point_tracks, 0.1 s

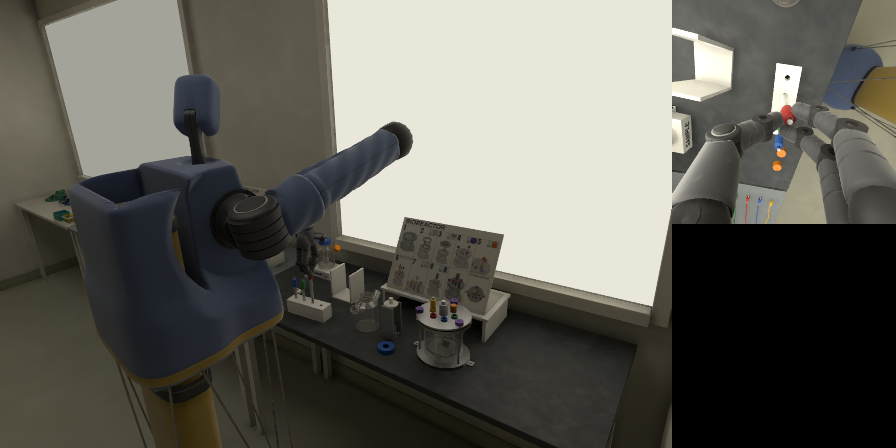R -107 184 1761, 7 94 33, -49 32 -81, 1, tips 0 -12 176, 15 19 178, -15 5 176. Base. Camera 954, -6 -94 -33
0: (306.1, 240.9, 1.722)
1: (310.2, 267.2, 1.770)
2: (307.4, 269.3, 1.753)
3: (0.000, -0.012, 0.176)
4: (0.015, 0.019, 0.178)
5: (-0.015, 0.005, 0.176)
base: (0.000, 0.000, 0.000)

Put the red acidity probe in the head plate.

0: (312.7, 234.2, 1.690)
1: (316.8, 261.4, 1.735)
2: (313.7, 263.3, 1.720)
3: (0.000, -0.001, 0.171)
4: (0.015, 0.005, 0.173)
5: (-0.015, 0.004, 0.176)
